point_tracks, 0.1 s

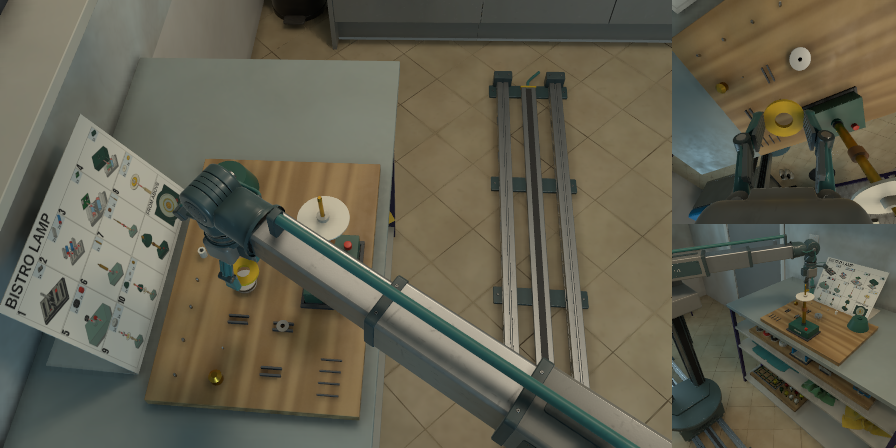R -163 78 1176, 8 53 85, 47 -77 43, 49. Base. Camera 1218, -8 -53 -85
0: (226.8, 232.4, 1.074)
1: (230.8, 283.7, 1.161)
2: (251.9, 252.2, 1.191)
base: (0.000, 0.000, 0.000)

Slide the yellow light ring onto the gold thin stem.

0: (246.4, 197.3, 1.027)
1: (250.9, 251.1, 1.116)
2: (269.2, 223.9, 1.141)
